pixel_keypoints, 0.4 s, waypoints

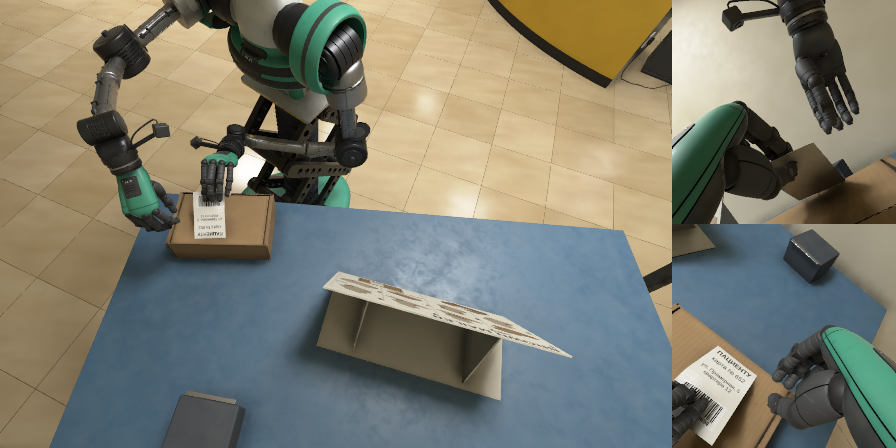R -371 -21 808, 16 35 92, 20 90 -38, 12, tips 15 33 124, 21 60 126, 4 60 126, -12 61 122, -28 63 110. L -308 -65 865, -7 98 -16, -2 16 99, 0, tips 16 -41 123, 21 -51 126, 5 -53 124, -13 -50 121, -28 -49 109. Base. Camera 1631, 4 -52 -85

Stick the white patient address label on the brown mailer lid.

R322453525354477522354496522t500500500i500500500r500499499l500500500 L382392527377461528375458529t503491497i499509497m500503499r500500500l500500500
